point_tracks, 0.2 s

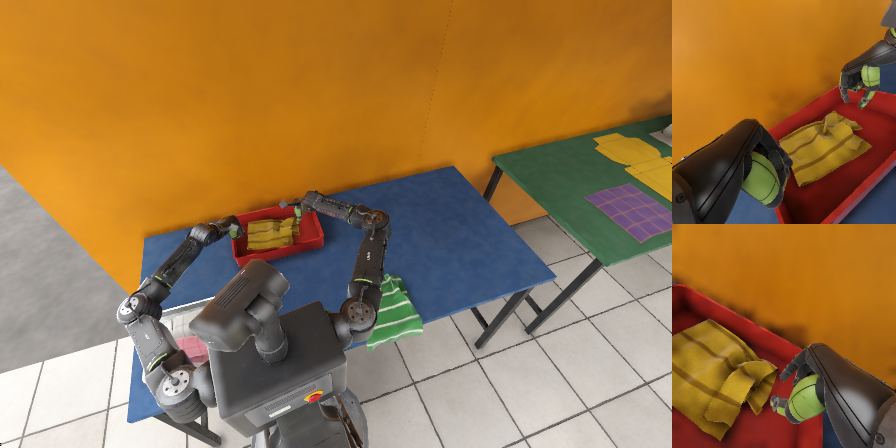R -169 -27 1401, -18 68 71, -28 -73 63, 14, tips 15 27 124, 15 67 125, 6 44 74, -10 41 66, -21 39 59. L -377 38 1288, 31 48 82, 6 85 -52, 0, tips 21 -44 80, 17 -48 124, 6 -43 75, -10 -41 66, -22 -39 60. Base. Camera 1909, -2 -67 -74
0: (298.9, 196.5, 1.316)
1: (297.1, 219.5, 1.391)
2: (295.6, 214.0, 1.412)
3: (0.015, 0.027, 0.124)
4: (0.015, 0.067, 0.125)
5: (0.006, 0.044, 0.074)
6: (-0.010, 0.041, 0.066)
7: (-0.021, 0.039, 0.059)
10: (223.5, 217.7, 1.189)
11: (241.0, 234.7, 1.282)
12: (241.5, 230.4, 1.293)
13: (0.021, -0.044, 0.080)
14: (0.017, -0.048, 0.124)
15: (0.006, -0.043, 0.075)
16: (-0.010, -0.041, 0.066)
17: (-0.022, -0.039, 0.060)
base: (0.000, 0.000, 0.000)

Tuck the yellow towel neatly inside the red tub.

0: (297.7, 198.9, 1.332)
1: (296.7, 221.7, 1.407)
2: (295.3, 216.3, 1.428)
7: (-0.021, 0.039, 0.060)
10: (223.5, 217.8, 1.190)
11: (241.1, 234.8, 1.283)
12: (241.5, 230.4, 1.293)
14: (0.017, -0.047, 0.124)
